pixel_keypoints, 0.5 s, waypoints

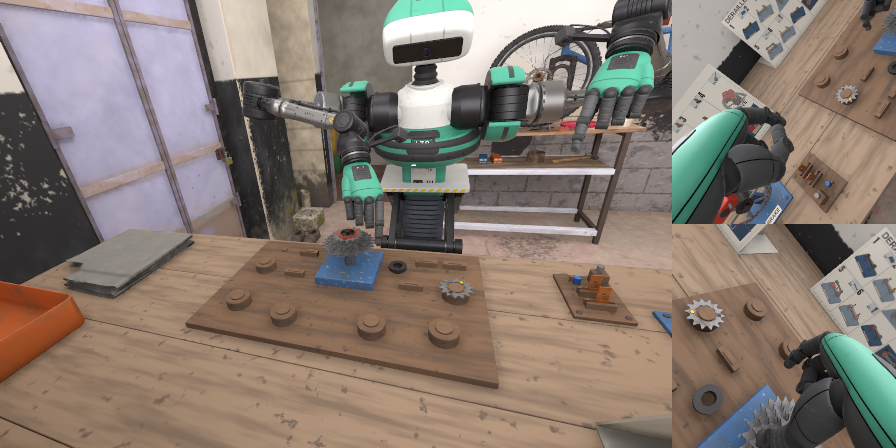R 77 11 635, 11 90 41, 10 40 -91, 50, tips 15 2 124, 15 91 126, 6 44 74, -10 40 66, -22 39 59. L 451 -150 542, 9 90 43, 67 -38 64, 0, tips 33 -78 94, 29 -110 122, 6 -40 64, -10 -38 59, -22 -37 54. Base. Camera 421, -10 -90 -43

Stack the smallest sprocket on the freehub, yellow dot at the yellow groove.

R621480407615554413619581417t500500500i500500500m500500500r500500499l500500500 L773258500753370500752374500t500500500i500499500m500501500r500500501l500500500 B500500500
